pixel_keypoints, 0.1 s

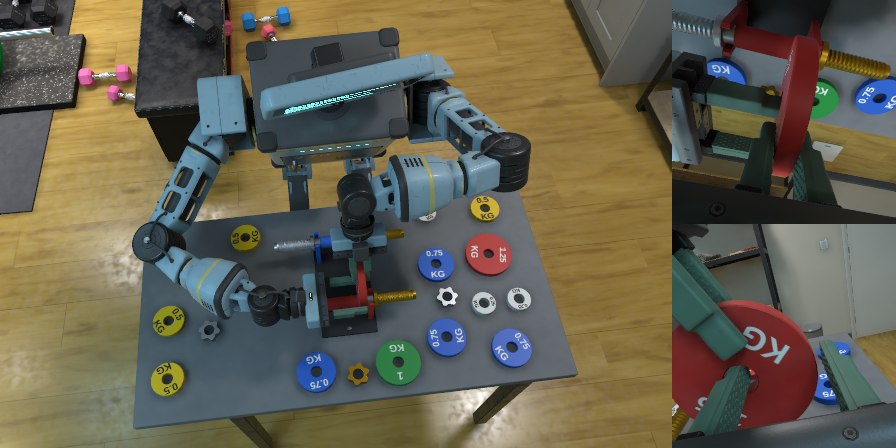R 52 156 1225, 99 -11 4, 11 87 -49, 60. L 53 110 1210, 7 79 61, 99 -11 3, 16. Base. Camera 2151, -2 -49 -87

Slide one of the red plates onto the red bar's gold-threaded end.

R465614500516580500521630500 L521507496528571496518572496 B500500500
